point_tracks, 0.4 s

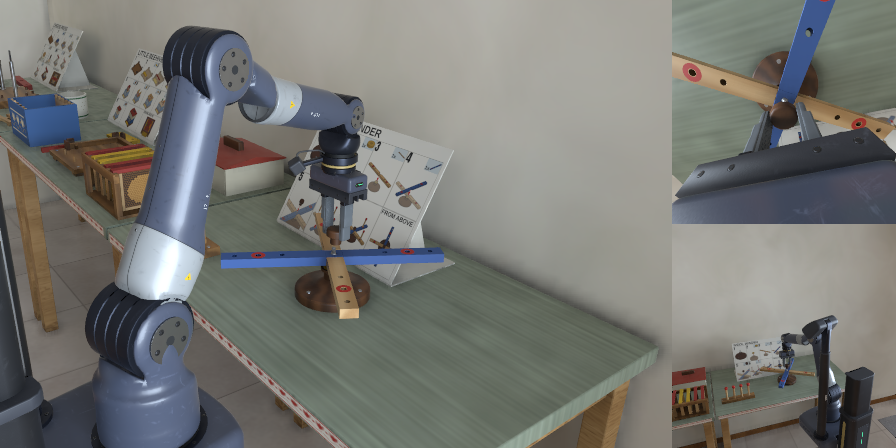R 0 12 1255, -3 93 38, -67 -30 68, 36. Base. Camera 625, 3 -92 -38
0: (337.4, 168.8, 1.210)
1: (345.2, 233.8, 1.236)
2: (325.4, 224.7, 1.274)
base: (0.000, 0.000, 0.000)

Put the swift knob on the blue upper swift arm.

0: (336.0, 169.7, 1.211)
1: (342.5, 234.0, 1.240)
2: (325.5, 226.1, 1.273)
